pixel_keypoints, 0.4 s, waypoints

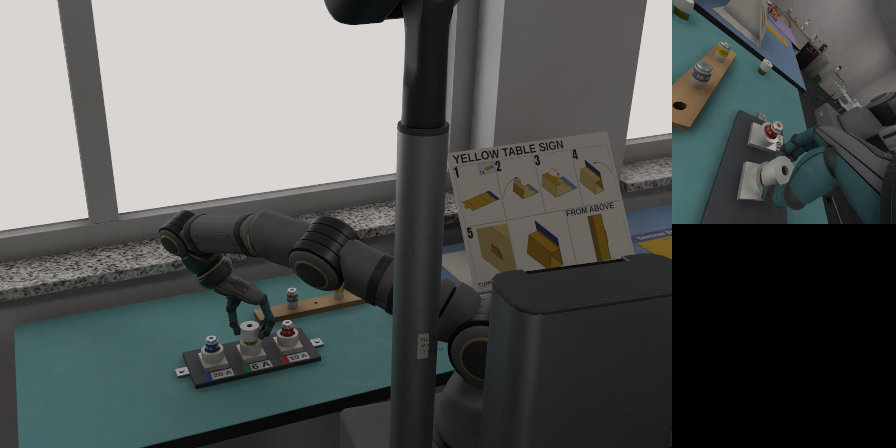R -153 190 1393, 0 92 40, 99 6 -15, 31, tips 12 16 105, 20 60 105, 5 61 105. Base. Camera 792, -1 -92 -40

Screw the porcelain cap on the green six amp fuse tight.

R411567500401667483427646517t501496500i500506500m500505500 B500500500
